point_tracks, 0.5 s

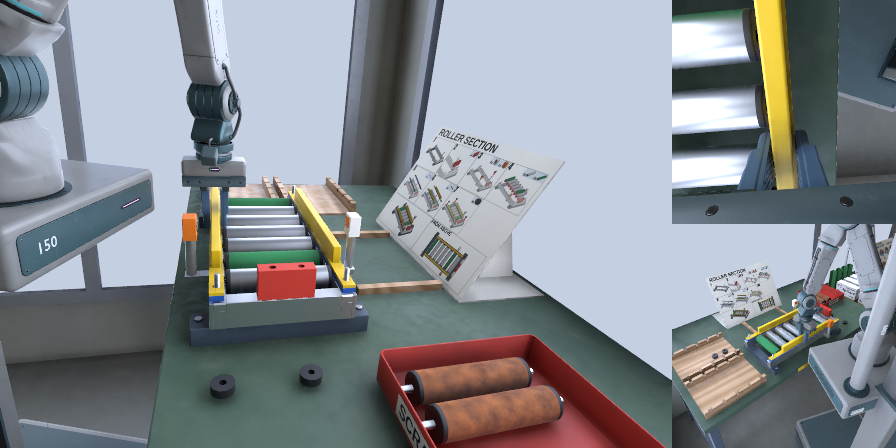R -233 -7 798, -9 93 35, -96 2 -28, 20. Base. Camera 367, 9 -93 -34
0: (213.2, 157.9, 0.756)
1: (224.9, 219.1, 0.804)
2: (203.6, 219.4, 0.793)
base: (0.000, 0.000, 0.000)

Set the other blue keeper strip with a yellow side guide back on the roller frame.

0: (213.1, 156.6, 0.755)
1: (228.9, 217.9, 0.805)
2: (199.5, 218.3, 0.790)
